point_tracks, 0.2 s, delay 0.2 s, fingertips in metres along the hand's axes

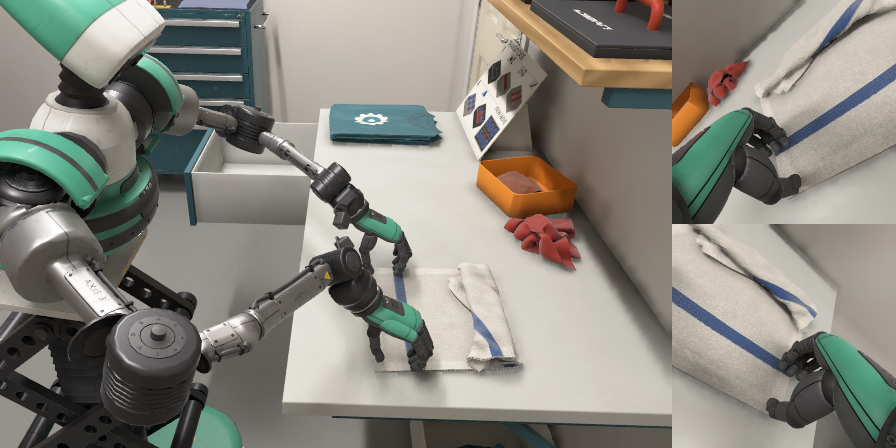R 102 221 996, 0 85 52, 100 -2 3, 38, tips 15 20 124, 21 74 126, 4 73 126, -12 74 122, -28 76 109. L 99 93 1215, 2 86 52, -100 2 0, 38, tips 15 -20 124, 21 -73 125, 4 -73 125, -13 -74 122, -27 -76 109. Base. Camera 1520, 2 -86 -51
0: (399.4, 297.7, 0.934)
1: (378.0, 354.0, 0.995)
2: (412.4, 353.2, 0.997)
3 thumb: (0.015, 0.020, 0.124)
4 index: (0.021, 0.074, 0.126)
5 middle: (0.004, 0.073, 0.126)
6 ring: (-0.012, 0.074, 0.122)
7 little: (-0.028, 0.076, 0.109)
10: (384.0, 217.9, 1.153)
11: (368.7, 268.2, 1.215)
12: (396.8, 267.5, 1.215)
13 thumb: (0.015, -0.020, 0.124)
14 index: (0.021, -0.073, 0.125)
15 middle: (0.004, -0.073, 0.125)
16 ring: (-0.013, -0.074, 0.122)
17 little: (-0.027, -0.076, 0.109)
base: (0.000, 0.000, 0.000)

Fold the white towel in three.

0: (398.4, 303.3, 0.939)
1: (377.3, 359.0, 1.001)
2: (411.6, 358.0, 1.002)
10: (383.0, 222.3, 1.159)
11: (368.0, 272.3, 1.220)
12: (395.8, 271.6, 1.220)
15 middle: (0.004, -0.073, 0.126)
16 ring: (-0.013, -0.073, 0.121)
17 little: (-0.028, -0.076, 0.110)
